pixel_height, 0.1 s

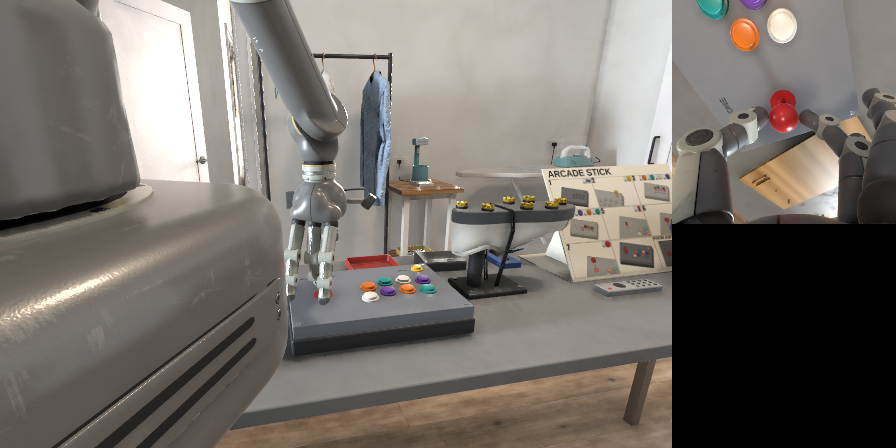R -30 262 610, 1 100 0, -24 0 -97, 35, tips 0 -30 176, 30 95 176, 0 28 178, -30 96 176. Base. Camera 377, 0 27 96, 100 2 0

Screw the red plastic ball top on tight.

R322269115500500500502t500500500i500517491m500500500r500517490
